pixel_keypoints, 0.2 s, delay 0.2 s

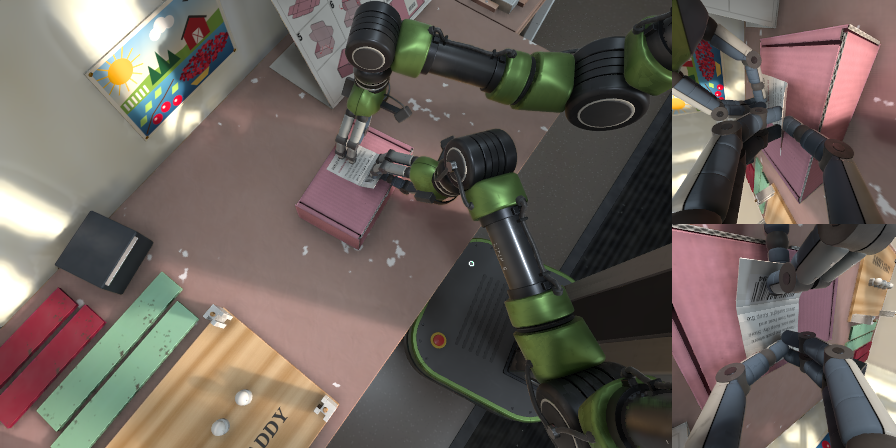R 26 -136 813, -26 77 58, -40 46 -79, 0, tips 0 -4 144, 12 6 146, -12 6 146. L 86 -97 796, -68 -20 71, 53 53 66, 0, tips 0 6 145, 12 -8 146, -12 -7 147. Base. Camera 826, -3 -32 -95

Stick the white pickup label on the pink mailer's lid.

R530319524513401521510406522t500506498i500496498m500496498 L598434500t500493497i500507497m500509496 B500500500
